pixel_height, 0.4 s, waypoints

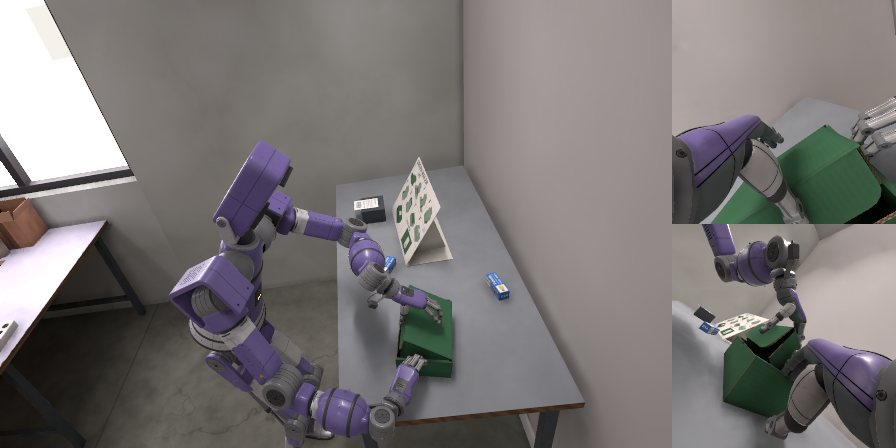R 33 1168 811, 40 70 59, 38 -71 59, 65, tips 15 7 124, 20 86 125, 4 87 125, -12 87 122. L 79 1087 941, 16 99 -3, -97 16 20, 96, tips 15 14 122, 21 -105 124, 4 -106 126, -12 -106 122. Base. Camera 1226, -10 58 81, 98 17 0

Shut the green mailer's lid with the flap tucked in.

R412376042496500504485t500500500i500485499m501486498r500500500 L418323125495499477490t500488503i500499500m500500500r500501500 B500500500
